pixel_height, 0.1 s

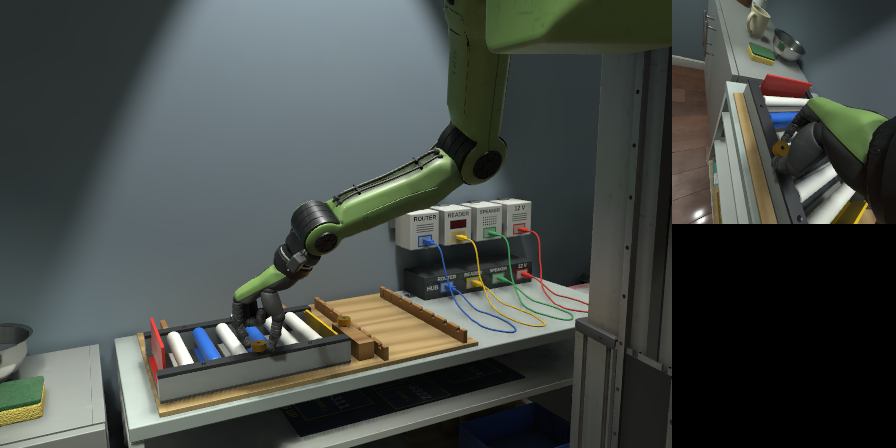R -138 358 890, 0 100 0, -95 0 32, 16, tips 16 26 124, 15 68 125, 7 45 69, -10 42 61. Base. Camera 437, 0 18 98, 100 3 0

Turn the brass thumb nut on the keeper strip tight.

R258341079500500500497t486504500i514497500m500500499r500500500 B500500500
